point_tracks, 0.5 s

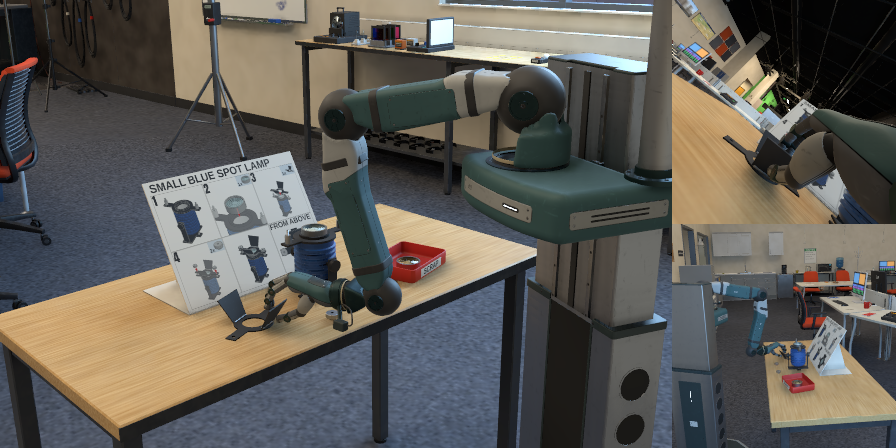R -123 177 1720, -65 59 48, -63 -77 8, 19, tips 15 30 124, 21 63 125, 4 65 125. Base. Camera 745, -2 -95 -31
0: (312.4, 277.1, 1.662)
1: (281.1, 316.9, 1.718)
2: (269.0, 302.0, 1.721)
3: (0.015, 0.030, 0.124)
4: (0.021, 0.063, 0.125)
5: (0.004, 0.065, 0.125)
base: (0.000, 0.000, 0.000)

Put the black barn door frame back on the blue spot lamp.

0: (310.5, 281.1, 1.667)
1: (277.5, 318.5, 1.724)
2: (269.3, 308.3, 1.726)
3: (0.016, 0.037, 0.123)
4: (0.021, 0.057, 0.125)
5: (0.004, 0.060, 0.124)
